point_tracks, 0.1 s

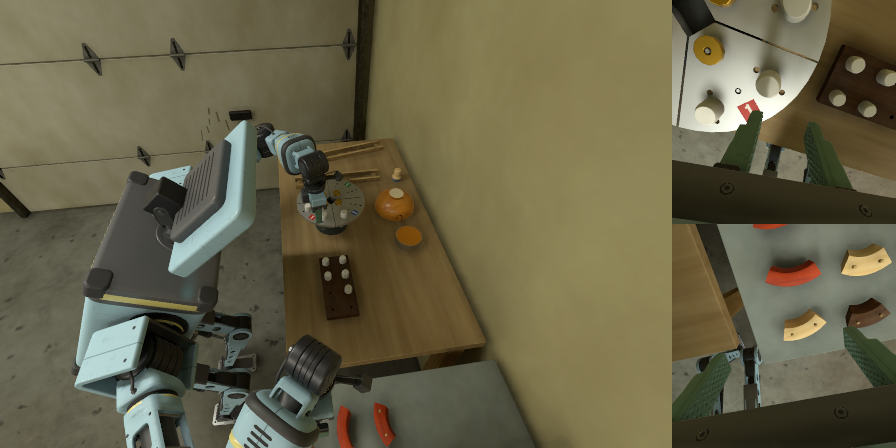R -34 362 676, 1 67 74, 15 74 -66, 110. L -64 -32 1100, 1 67 74, 27 71 -65, 41. Base. Camera 1769, 0 -67 -74
0: (315.5, 380.1, 0.587)
1: (315.3, 365.9, 0.719)
2: (322.4, 434.7, 0.633)
10: (314.0, 186.8, 1.010)
11: (318.1, 220.1, 1.080)
12: (313.9, 207.4, 1.119)
base: (0.000, 0.000, 0.000)

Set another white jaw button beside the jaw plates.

0: (315.4, 380.0, 0.586)
1: (315.3, 365.7, 0.718)
2: (322.4, 434.5, 0.633)
10: (321.2, 197.4, 0.980)
11: (325.1, 231.0, 1.049)
12: (320.5, 217.6, 1.089)
